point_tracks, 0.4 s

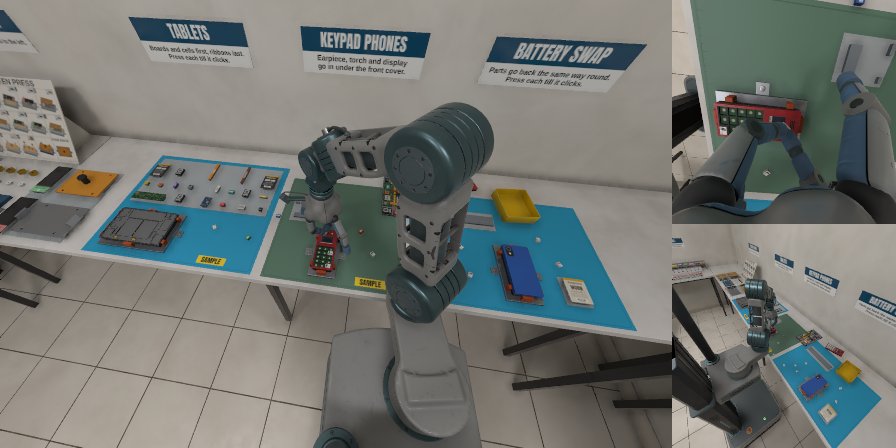R -36 15 754, 0 59 81, 73 -55 40, 0, tips 0 -7 157, 96 0 156, 0 8 158, -98 0 156. Base. Camera 693, 0 -59 -81
0: (321.4, 201.9, 0.657)
1: (320.6, 230.0, 0.750)
2: (325.6, 226.3, 0.758)
3: (0.000, -0.007, 0.157)
4: (0.096, 0.000, 0.156)
5: (0.000, 0.008, 0.158)
6: (-0.098, 0.000, 0.156)
base: (0.000, 0.000, 0.000)

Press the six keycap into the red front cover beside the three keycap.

0: (323.2, 209.6, 0.641)
1: (321.6, 236.8, 0.735)
2: (327.8, 234.3, 0.740)
3: (0.000, 0.013, 0.144)
4: (0.097, 0.000, 0.156)
5: (0.000, -0.023, 0.136)
6: (-0.098, 0.000, 0.155)
